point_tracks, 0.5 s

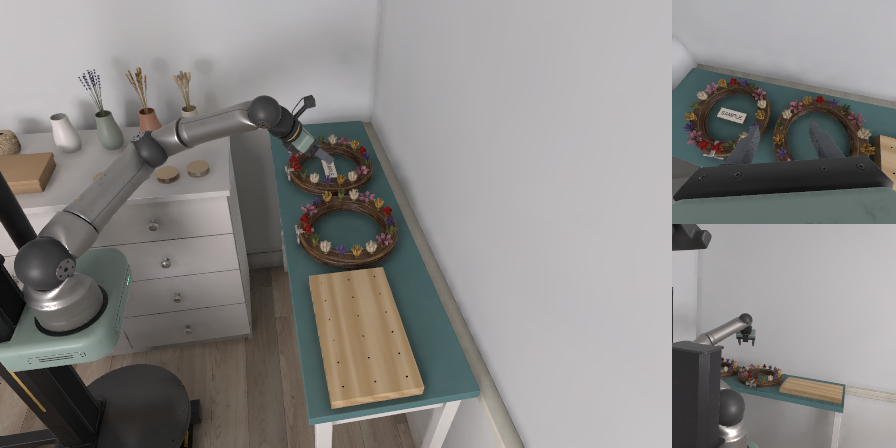R -39 -198 1248, 58 31 75, 51 58 -63, 70. Base. Camera 928, 2 -74 -67
0: (292.3, 131.0, 1.158)
1: (313.0, 143.2, 1.277)
2: (329.1, 159.1, 1.220)
base: (0.000, 0.000, 0.000)

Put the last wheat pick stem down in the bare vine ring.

0: (275.4, 144.3, 1.081)
1: (301.1, 158.2, 1.197)
2: (314.4, 176.8, 1.137)
